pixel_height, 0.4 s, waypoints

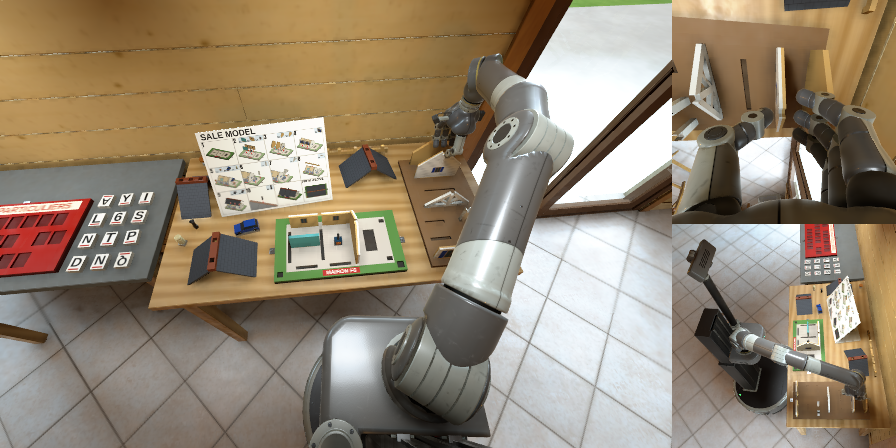R 403 660 770, -1 99 10, -9 -10 99, 27, tips 0 -26 176, 30 24 178, 0 24 178, -30 25 178. Base. Head 1 57. Camera 810, 0 83 55, 100 0 0

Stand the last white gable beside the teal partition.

R442154113500500500485t500508500i500492500m500492500r500494500
